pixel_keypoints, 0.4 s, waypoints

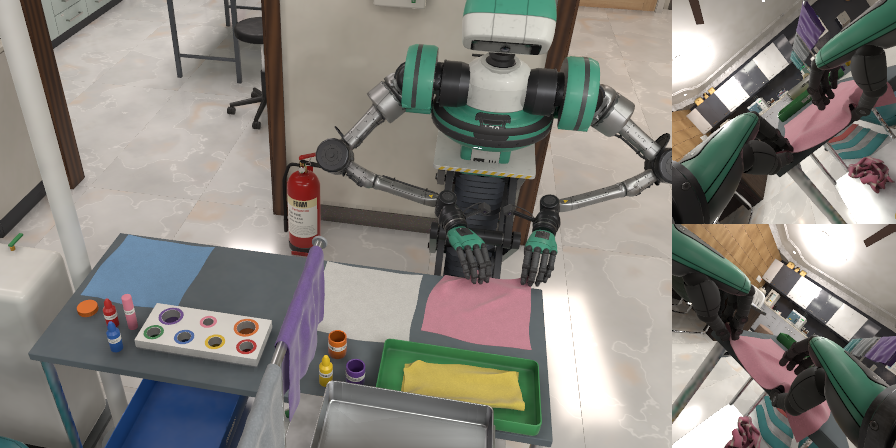R 359 134 1687, 16 99 -2, 21 -5 -98, 40, tips 15 21 124, 21 75 125, 4 76 125, -13 75 122, -28 78 110. L 476 140 1684, -23 97 -1, 28 8 96, 0, tips 15 -42 125, 21 -54 127, 4 -51 125, -13 -47 121, -27 -49 109. Base. Camera 1115, 1 -81 -59

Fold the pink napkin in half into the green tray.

R628504503631575500638576504t500504500i500497500m500496500r500493500l501494500 L699514499688582501688584501t502480492i499516494m501505498r500499501l500499500 B500500500
